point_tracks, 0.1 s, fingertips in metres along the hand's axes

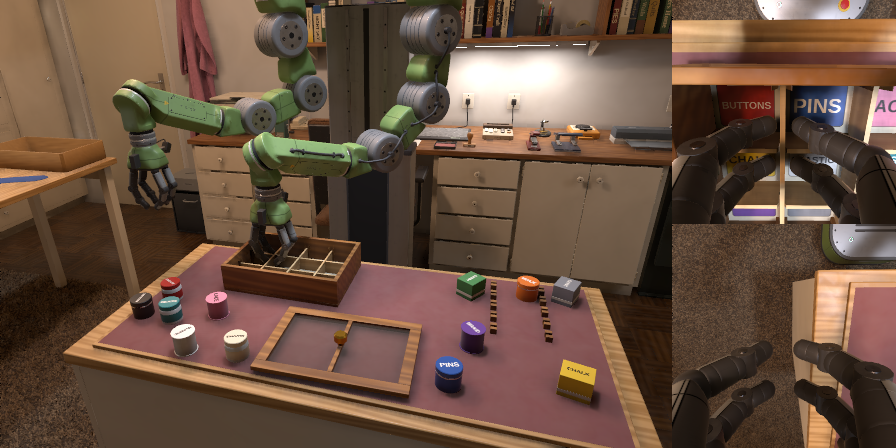R -457 -56 1167, 4 91 40, 96 8 -27, 15, tips 18 -16 146, 18 16 146, -18 16 146, -18 -16 146. L -147 76 1107, 4 91 40, 94 10 -31, 11, tips 18 13 146, 18 -14 146, -18 -14 146, -18 13 146. Base. Camera 1374, -3 -92 -40
0: (145.6, 155.0, 1.119)
1: (149.3, 200.4, 1.172)
2: (161.2, 201.4, 1.163)
3 thumb: (0.018, -0.016, 0.146)
4 index: (0.018, 0.016, 0.146)
5 middle: (-0.018, 0.016, 0.146)
6 ring: (-0.018, -0.016, 0.146)
10: (269.1, 208.5, 1.058)
11: (279.8, 255.4, 1.102)
12: (268.1, 253.9, 1.112)
13 thumb: (0.018, 0.013, 0.146)
14 index: (0.018, -0.014, 0.146)
15 middle: (-0.018, -0.014, 0.146)
16 ring: (-0.018, 0.013, 0.146)
base: (0.000, 0.000, 0.000)

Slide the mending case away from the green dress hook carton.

0: (153.2, 158.9, 1.104)
1: (155.5, 204.7, 1.158)
2: (169.9, 205.9, 1.147)
3 thumb: (0.018, -0.019, 0.146)
4 index: (0.018, 0.018, 0.146)
5 middle: (-0.018, 0.019, 0.146)
6 ring: (-0.018, -0.019, 0.146)
10: (269.0, 208.5, 1.058)
11: (280.1, 255.5, 1.102)
12: (267.7, 253.8, 1.112)
13 thumb: (0.018, 0.015, 0.146)
16 ring: (-0.018, 0.014, 0.146)
